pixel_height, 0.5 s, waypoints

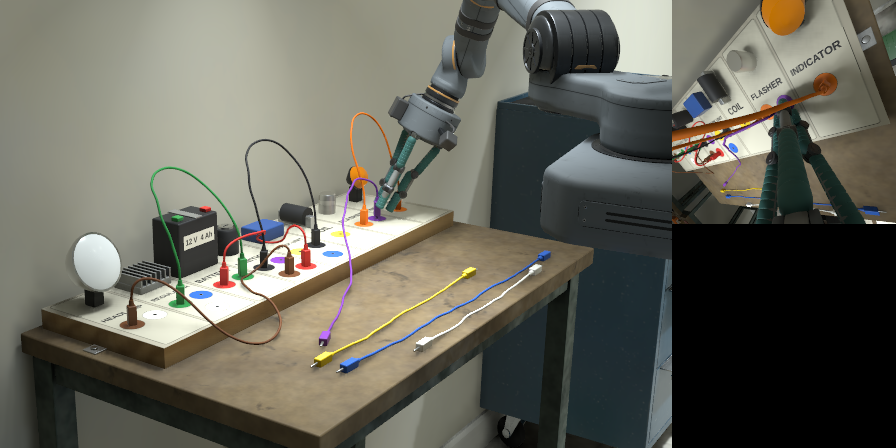R 95 523 1856, -46 89 -6, 36 24 90, 14. Base. Camera 585, 0 29 96, 100 -1 0

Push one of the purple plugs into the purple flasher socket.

R383209047500500499486 B500500500
